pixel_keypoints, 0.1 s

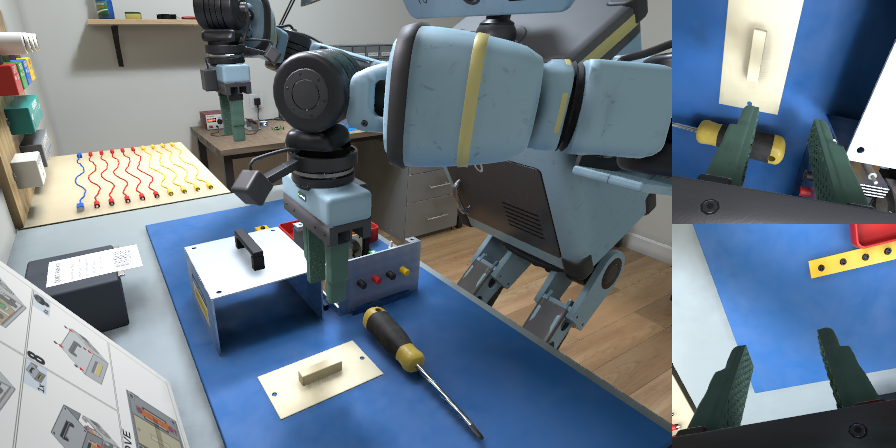R -192 -174 809, 1 91 41, 49 35 -80, 50. L -12 64 486, 1 91 41, -48 -35 80, 38. Base. Camera 365, -1 -92 -40

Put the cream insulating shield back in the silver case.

R391260500 L488485468479615472503656469 B500500500
